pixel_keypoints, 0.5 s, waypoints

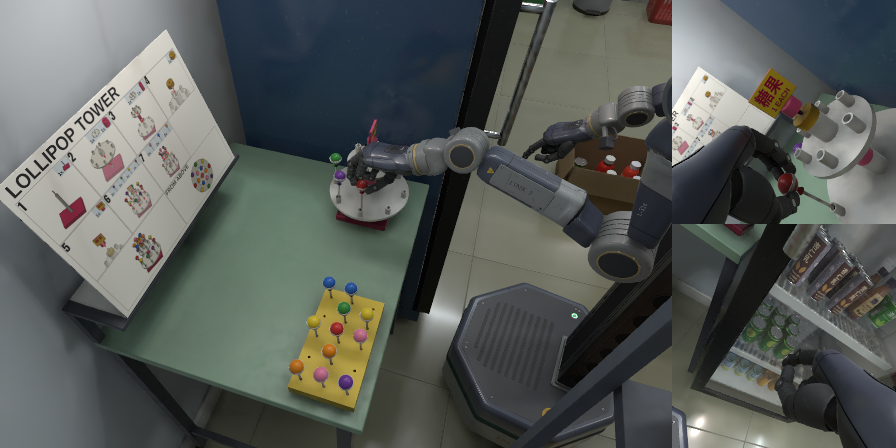R 550 -156 1201, 2 63 78, -87 -37 32, 0, tips 33 78 95, 29 110 122, 6 40 64, -10 37 59, -22 38 55. L 58 -84 970, -43 60 68, 78 62 -5, 17, tips 15 -31 124, 24 -62 125, 6 -64 125, -11 -43 56, -22 -42 51. Base. Camera 1652, -1 -63 -78

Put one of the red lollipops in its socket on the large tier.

R727354500714410500706407500t500500500i499499500m500500500r500500500l500500500 L556384510531449510523439509t501491498i499505498m500505498r500500500l500500500 B500500500
